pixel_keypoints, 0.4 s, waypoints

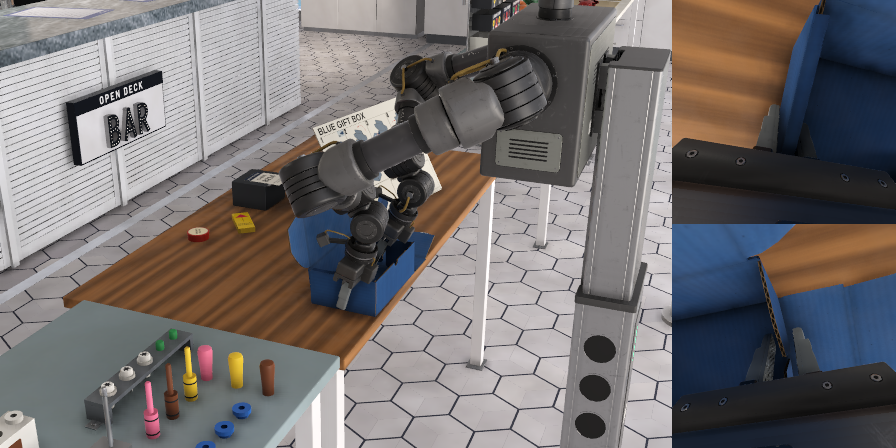R 100 76 2138, -40 76 51, 40 -36 84, 24. L 18 169 1937, -25 83 49, 43 -36 83, 13. Base. Camera 924, -1 -92 -39

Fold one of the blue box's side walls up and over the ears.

R565472492538534491545522494 L521552501508610503501622500 B500500500
